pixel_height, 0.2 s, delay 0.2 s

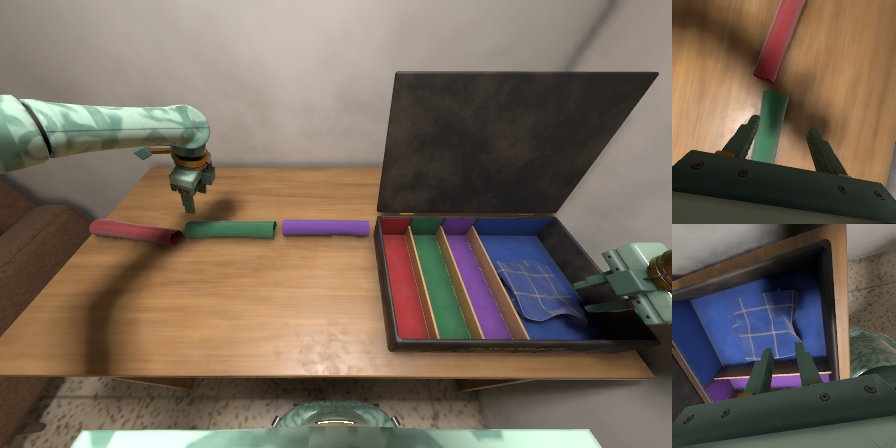R 472 404 164, 1 98 18, 0 18 -98, 30. L -369 409 431, -35 94 1, 1 0 100, 66. Base. Head 0 50. Camera 530, 0 77 64, 100 0 0

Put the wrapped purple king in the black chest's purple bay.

R591282148498501500500 L195197120 B500500500 E499500
